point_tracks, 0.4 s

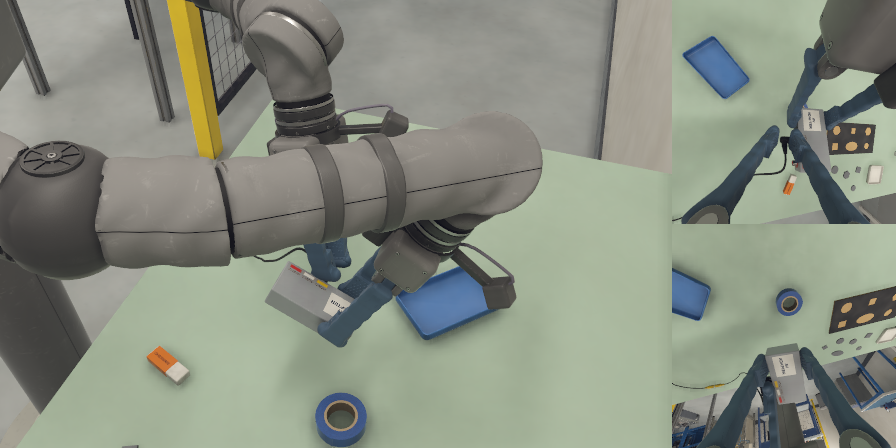R 11 95 708, -47 58 66, -33 58 -74, 49. L -6 44 741, 14 90 42, -39 44 -81, 16. Camera 734, -1 -71 -71
0: (404.2, 248.7, 0.628)
1: (354.6, 289.0, 0.733)
2: (334.4, 331.6, 0.682)
10: (313.1, 163.7, 0.691)
11: (323.3, 269.4, 0.726)
12: (335.7, 254.1, 0.756)

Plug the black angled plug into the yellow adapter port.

0: (404.0, 247.6, 0.629)
1: (353.1, 290.7, 0.730)
2: (335.7, 327.2, 0.686)
10: (309.5, 148.0, 0.685)
11: (320.5, 255.0, 0.721)
12: (332.3, 241.1, 0.748)
